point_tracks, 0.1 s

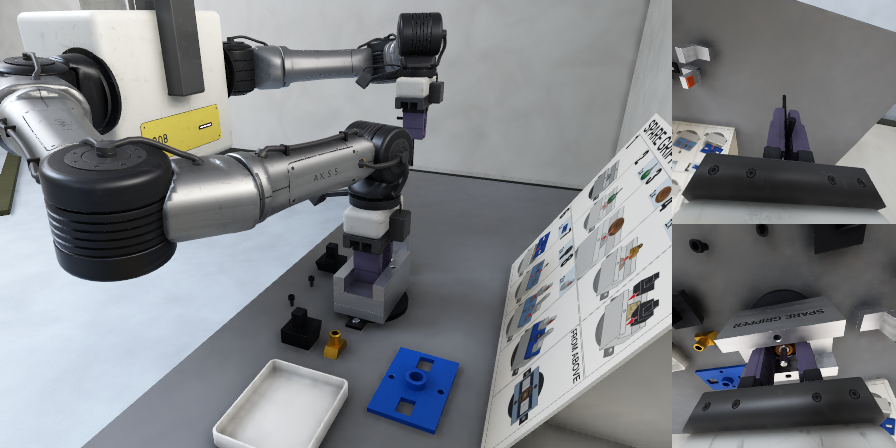R 54 64 682, 1 92 40, 44 -36 82, 27. L 150 -177 907, 2 92 40, 40 -37 84, 5. Base. Camera 390, -2 -92 -40
0: (373.9, 189.0, 0.635)
1: (365.9, 275.0, 0.663)
2: (378.1, 260.7, 0.702)
10: (416.5, 65.1, 0.859)
11: (415.0, 129.5, 0.917)
12: (411.7, 132.2, 0.897)
base: (0.000, 0.000, 0.000)

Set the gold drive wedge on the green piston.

0: (373.8, 189.1, 0.635)
1: (365.5, 275.7, 0.662)
2: (378.5, 260.4, 0.703)
10: (416.6, 65.0, 0.859)
11: (414.8, 129.7, 0.915)
12: (412.1, 131.9, 0.898)
